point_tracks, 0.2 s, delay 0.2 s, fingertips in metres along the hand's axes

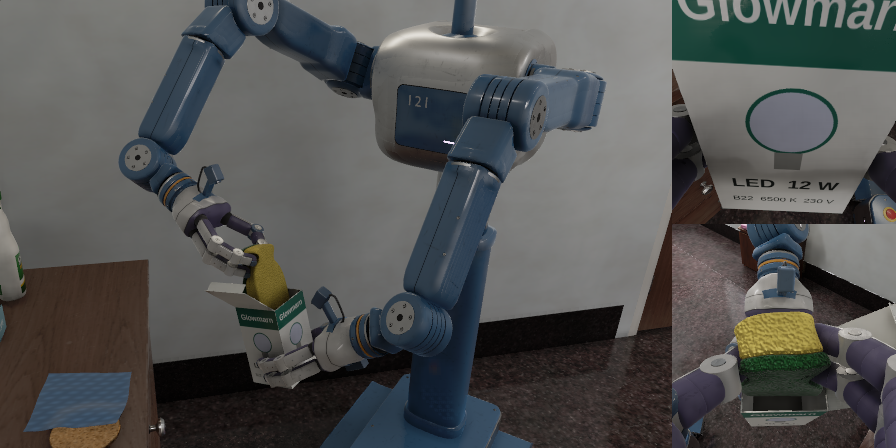R -119 51 877, 74 60 -29, -51 23 -83, 28, tips 0 -24 144, 12 21 146, -12 21 146. L -76 196 904, -76 29 58, 49 -34 81, 66, tips 0 43 145, 12 -40 147, -12 -40 146. Camera 677, 4 -91 -40
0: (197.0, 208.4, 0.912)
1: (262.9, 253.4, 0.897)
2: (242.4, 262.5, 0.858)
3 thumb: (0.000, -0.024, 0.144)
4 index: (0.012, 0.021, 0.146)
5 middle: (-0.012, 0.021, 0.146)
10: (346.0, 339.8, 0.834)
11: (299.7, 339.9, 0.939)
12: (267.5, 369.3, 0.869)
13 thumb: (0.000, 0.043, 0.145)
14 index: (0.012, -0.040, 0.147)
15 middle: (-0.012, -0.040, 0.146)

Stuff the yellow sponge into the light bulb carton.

0: (189.2, 225.2, 0.908)
1: (255.2, 269.2, 0.893)
2: (241.4, 278.3, 0.866)
3 thumb: (0.000, -0.014, 0.141)
4 index: (0.012, 0.014, 0.144)
5 middle: (-0.012, 0.013, 0.144)
10: (345.8, 340.1, 0.834)
11: (296.9, 342.3, 0.932)
12: (270.2, 366.7, 0.875)
13 thumb: (0.000, 0.038, 0.145)
14 index: (0.012, -0.034, 0.146)
15 middle: (-0.012, -0.035, 0.146)
